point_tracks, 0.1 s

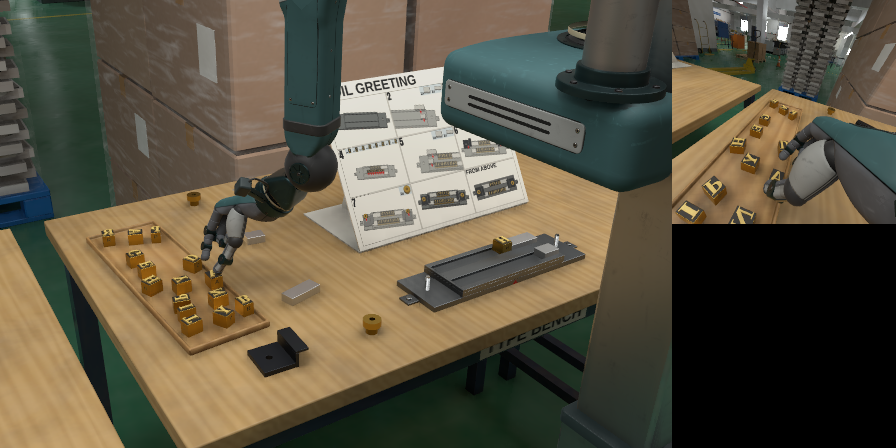R -193 55 1151, -42 89 15, -52 -37 77, 21, tips 15 22 124, 15 72 126, 7 44 74. Base. Camera 1450, 1 -90 -43
0: (243.1, 189.6, 1.133)
1: (217.3, 263.6, 1.135)
2: (207.2, 253.0, 1.166)
3: (0.015, 0.022, 0.124)
4: (0.015, 0.072, 0.126)
5: (0.007, 0.044, 0.074)
base: (0.000, 0.000, 0.000)

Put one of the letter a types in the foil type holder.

0: (243.8, 191.4, 1.135)
1: (217.7, 265.1, 1.137)
2: (207.7, 254.5, 1.168)
4: (0.015, 0.072, 0.125)
